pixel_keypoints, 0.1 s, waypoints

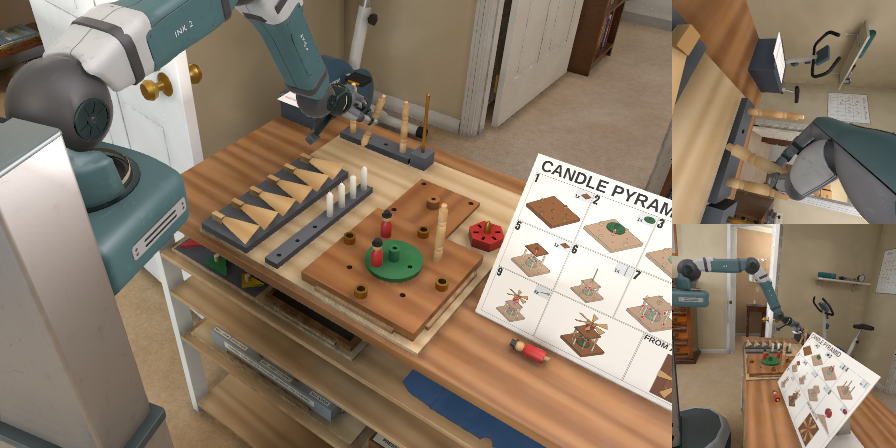R 82 -244 1428, 74 35 58, -19 -71 68, 5, tips 16 32 124, 16 58 125, 7 45 63. Base. Camera 843, -1 -78 -63

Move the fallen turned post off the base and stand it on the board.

R496307515541335511538329508t500507498i501493498m500500500 B500500500
